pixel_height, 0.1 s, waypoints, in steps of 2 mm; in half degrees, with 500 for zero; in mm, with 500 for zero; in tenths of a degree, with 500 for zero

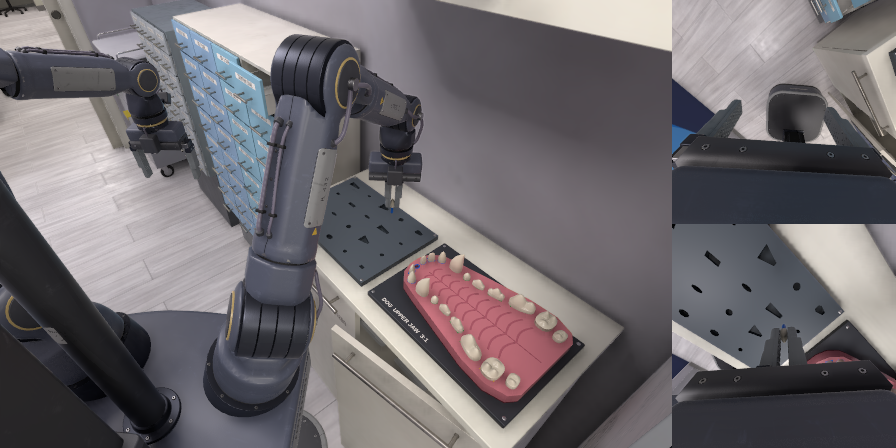R 109 569 713, 0 100 0, 99 0 -12, 9. L -406 500 761, 0 100 0, 99 0 -11, 110. Base. Camera 1454, -3 66 75, 100 4 0

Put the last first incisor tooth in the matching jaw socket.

R405220443500537500491 L171171477500500500500 B500500501
